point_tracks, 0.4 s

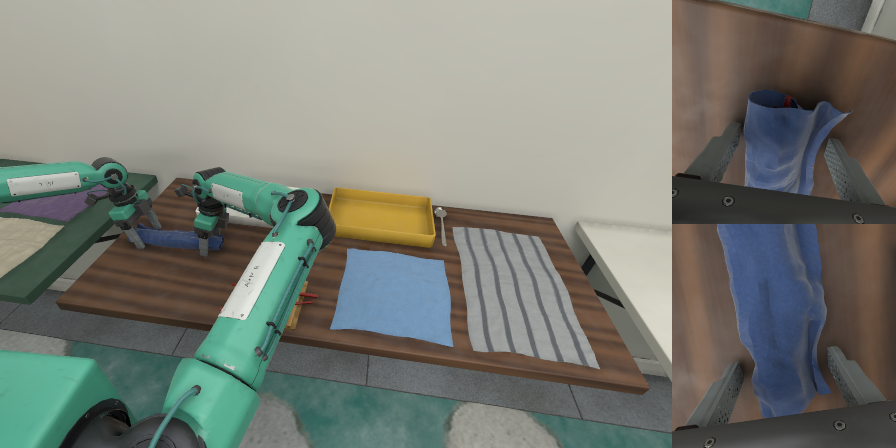R -365 52 1016, -24 75 62, 12 -61 78, 80. L -554 31 1030, 18 79 59, 13 -61 78, 80. Base. Camera 698, 4 -78 -62
0: (210.3, 208.8, 0.941)
1: (202.3, 252.3, 0.976)
2: (216.2, 230.0, 1.055)
10: (126.1, 199.9, 0.960)
11: (156.4, 223.2, 1.070)
12: (137.8, 244.7, 0.991)
base: (0.000, 0.000, 0.000)

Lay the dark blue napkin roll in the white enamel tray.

0: (210.1, 209.0, 0.941)
1: (202.9, 251.9, 0.979)
2: (216.0, 230.5, 1.053)
10: (125.8, 199.9, 0.960)
11: (155.8, 223.8, 1.067)
12: (138.1, 244.2, 0.993)
